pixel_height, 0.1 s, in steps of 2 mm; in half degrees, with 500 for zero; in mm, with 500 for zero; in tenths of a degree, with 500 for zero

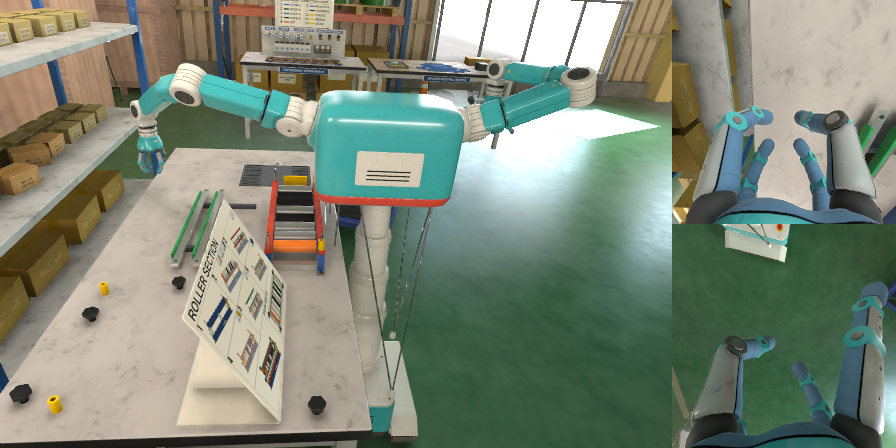R 584 446 1560, 0 100 1, 50 -1 86, 32, tips 0 -23 123, 92 0 112, 0 23 123, -94 0 111. L -623 630 1448, 1 100 0, 58 -1 82, 36, tips 0 25 123, 25 0 123, 0 -25 123, -25 0 123. Base. Camera 1586, 3 49 87, 100 -6 0

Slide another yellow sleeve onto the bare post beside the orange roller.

R484128570500500500501t500500500i504500496m500501500r497500497 L153167478500500500499t500500500i500500500m500500500r500500500 B496500496
